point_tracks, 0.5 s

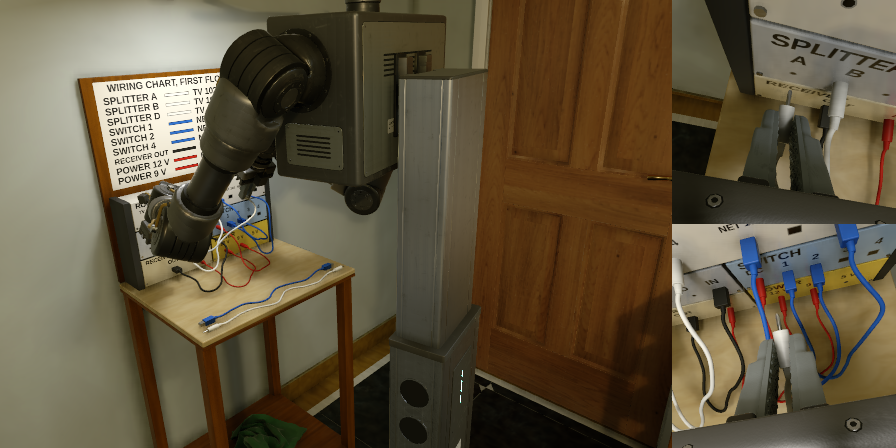R -264 -88 1457, -39 64 66, 70 -27 66, 11. L -490 71 1381, -38 65 66, 70 -27 67, 11. Base. Camera 656, -3 -94 -35
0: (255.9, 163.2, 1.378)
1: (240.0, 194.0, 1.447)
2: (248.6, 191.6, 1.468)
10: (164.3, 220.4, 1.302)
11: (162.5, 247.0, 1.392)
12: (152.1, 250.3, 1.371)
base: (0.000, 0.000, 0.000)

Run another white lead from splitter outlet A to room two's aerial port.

0: (255.9, 163.2, 1.378)
1: (241.5, 193.6, 1.451)
2: (247.1, 192.0, 1.464)
10: (162.9, 219.9, 1.305)
11: (159.4, 247.0, 1.391)
12: (152.6, 249.2, 1.378)
